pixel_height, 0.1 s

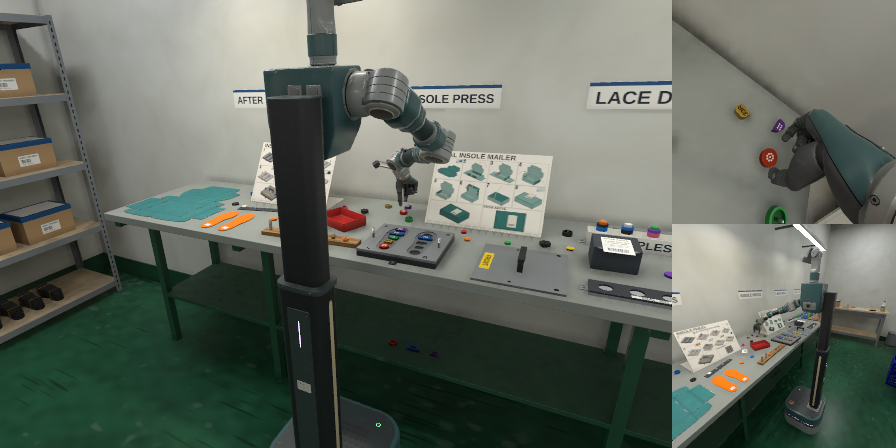R 260 544 1675, -1 100 0, 49 1 87, 29, tips 15 16 125, 15 77 125, 7 43 74, -10 40 66, -22 39 60. Base. Camera 603, -2 35 93, 100 4 0

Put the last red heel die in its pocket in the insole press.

R402200058501500500501i500501500m500500500r500500499l501500499 B500500500
